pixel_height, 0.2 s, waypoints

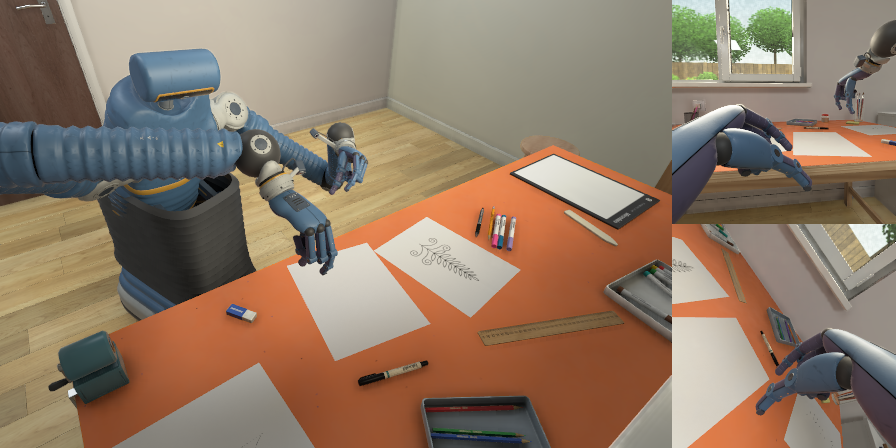R -32 533 557, 11 97 -20, 74 -21 -64, 27, tips 16 8 144, 15 65 142, 7 35 80, -9 31 71. L 26 594 925, -26 50 -83, -67 52 53, 27, tips 16 -8 144, 15 -65 142, 6 -35 80, -9 -31 71. Camera 662, 1 61 79, 100 -2 0

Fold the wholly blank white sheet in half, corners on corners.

R321265123508507491488t499512501i500498500m500499500r500500500 L337188070503501497493t499498500i500502500m500501500r500500500
